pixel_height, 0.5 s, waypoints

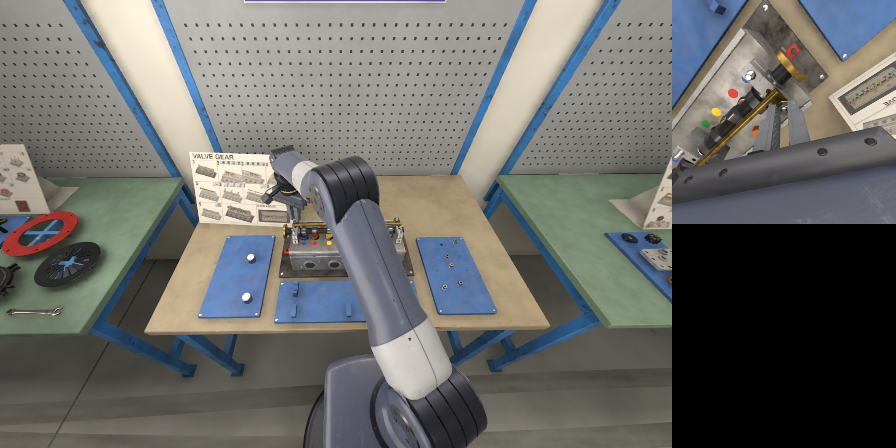R -140 599 571, 0 100 -2, -90 1 44, 12. Base. Head 0 48. Camera 778, 0 74 67, 100 0 0

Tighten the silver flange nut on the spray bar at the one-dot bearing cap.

R295216178500614499495 B500500500 E500500
